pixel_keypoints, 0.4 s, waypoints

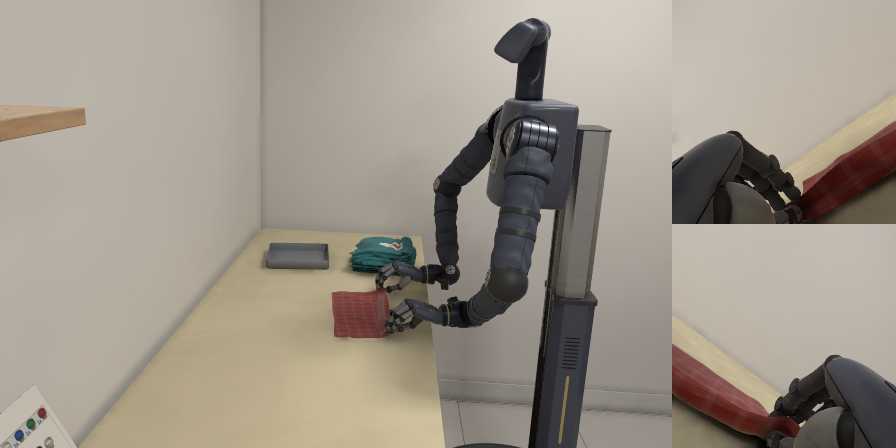R 145 204 2069, -78 61 12, -62 -75 -22, 2, tips 15 38 123, 22 55 125, 4 55 125, -13 58 122, -29 60 110. L 152 281 1766, -78 62 12, 63 75 22, 2, tips 16 -39 123, 23 -56 126, 3 -55 125, -13 -58 122, -29 -59 110. Base. Camera 726, 3 -97 -24

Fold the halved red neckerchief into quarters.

R583554499558597500550583498t500490501i499511500m500511500r500508499l501509499 L599606499571656500561639498t499512501i499490500m501489500r500492500l501492499 B500500500
